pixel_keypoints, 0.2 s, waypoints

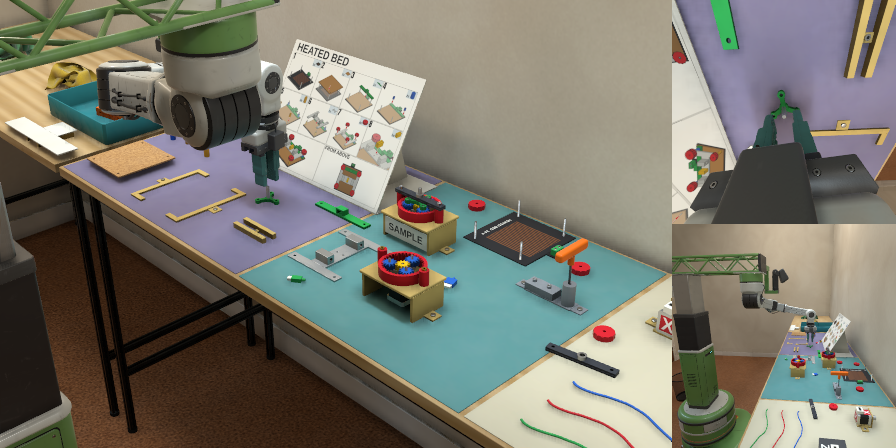R -151 -102 2059, 3 88 47, -64 38 -67, 26. Base. Camera 934, -3 -88 -47

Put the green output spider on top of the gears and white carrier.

R428364504 B500500500
